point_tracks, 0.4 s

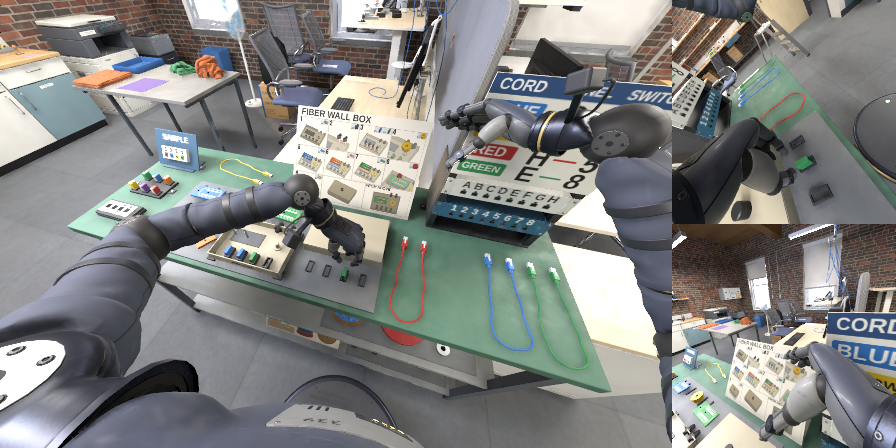R 225 -170 449, -71 22 67, 9 -91 40, 96, tips 15 -12 123, 21 106 124, 4 106 125, -13 107 122, -28 104 102. L 26 95 574, 0 65 76, -96 -21 19, 10, tips 15 -29 124, 15 -65 126, 7 -43 74, -10 -41 66, -21 -40 59. Base. Camera 562, 0 -65 -76
0: (523.3, 103.4, 0.369)
1: (450.5, 161.5, 0.426)
2: (444.3, 117.2, 0.472)
3: (0.015, -0.012, 0.123)
4: (0.021, 0.106, 0.124)
5: (0.004, 0.106, 0.125)
6: (-0.013, 0.107, 0.122)
7: (-0.028, 0.104, 0.102)
10: (346.9, 230.9, 0.483)
11: (339.5, 258.8, 0.577)
12: (350.8, 261.6, 0.571)
13: (0.015, -0.029, 0.124)
14: (0.015, -0.065, 0.126)
15: (0.007, -0.043, 0.074)
16: (-0.010, -0.041, 0.066)
17: (-0.021, -0.040, 0.059)
base: (0.000, 0.000, 0.000)

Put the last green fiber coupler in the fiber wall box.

0: (523.3, 103.4, 0.368)
1: (450.5, 161.5, 0.426)
2: (444.3, 117.2, 0.472)
10: (345.2, 241.8, 0.495)
11: (337.9, 267.2, 0.589)
12: (349.7, 270.4, 0.583)
13: (0.015, -0.028, 0.124)
14: (0.015, -0.066, 0.126)
15: (0.006, -0.043, 0.074)
